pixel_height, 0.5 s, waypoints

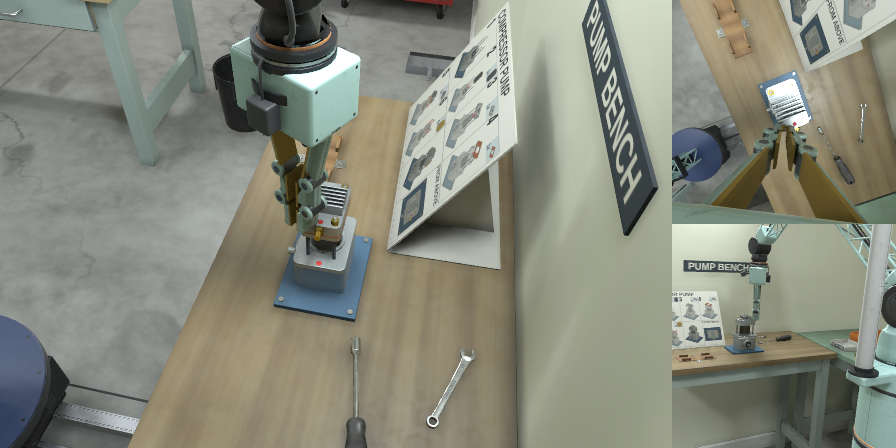R -36 538 517, 0 100 0, 76 -1 -65, 9. Base. Camera 725, 2 74 68, 100 -2 0

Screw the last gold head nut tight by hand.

R299209187500522500498 B500500500
